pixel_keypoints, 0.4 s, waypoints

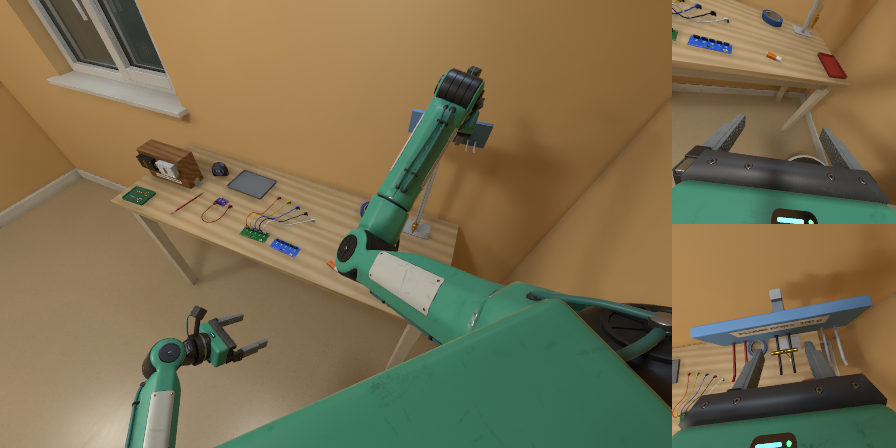R 291 -232 746, 25 12 96, 91 30 -27, 60. L -233 288 756, 65 -2 76, 72 35 -60, 110. Camera 903, 0 -66 -75

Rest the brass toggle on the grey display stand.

R614335490591364493624374490 L370680500
